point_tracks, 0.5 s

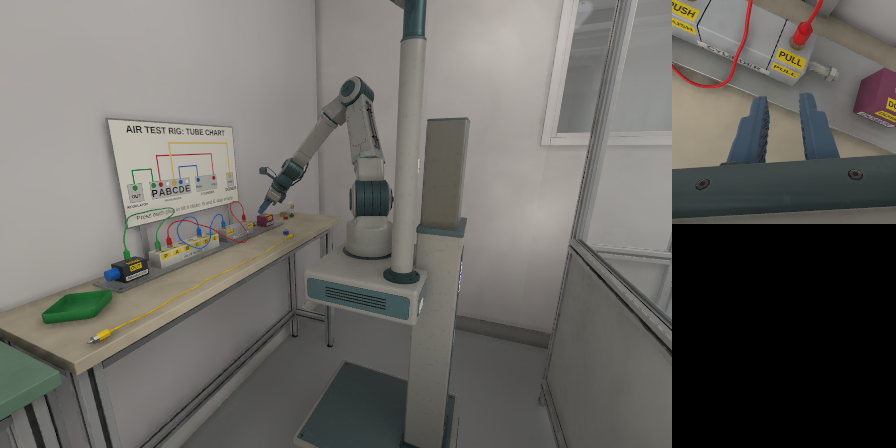R -306 -62 1253, -63 66 41, 0 -52 85, 23. Base. Camera 376, -1 -97 -25
0: (277.0, 187.5, 1.204)
1: (260.0, 210.6, 1.235)
2: (262.1, 205.6, 1.271)
base: (0.000, 0.000, 0.000)

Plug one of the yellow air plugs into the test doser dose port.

0: (279.5, 182.1, 1.196)
1: (269.4, 209.8, 1.228)
2: (267.9, 204.4, 1.261)
